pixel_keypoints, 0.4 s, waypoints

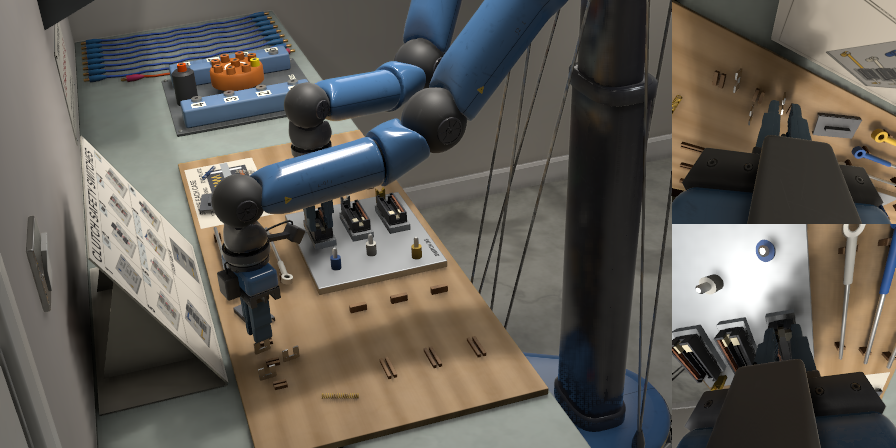R -29 -6 1642, 9 86 51, -96 21 -19, 20. L -118 160 1405, 9 86 50, -50 -40 77, 14. Base. Camera 890, -8 -86 -50

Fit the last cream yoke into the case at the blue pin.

R476404500492490500473496500 L414568505 B500500500
